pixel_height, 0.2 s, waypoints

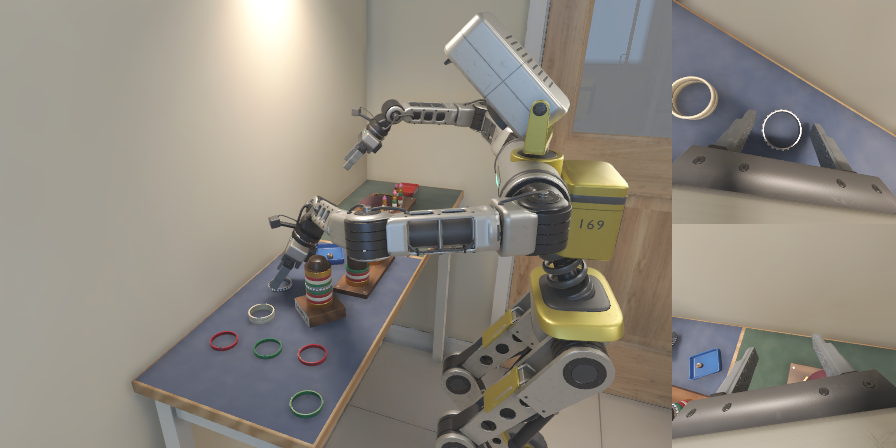R 24 445 1464, -67 74 4, 5 -1 100, 76. L -163 606 1041, -55 83 4, 9 0 100, 77. Base. Camera 640, -1 41 91, 100 3 0

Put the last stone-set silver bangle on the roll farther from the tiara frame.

R347161195 L278278021500500500500 B500500500
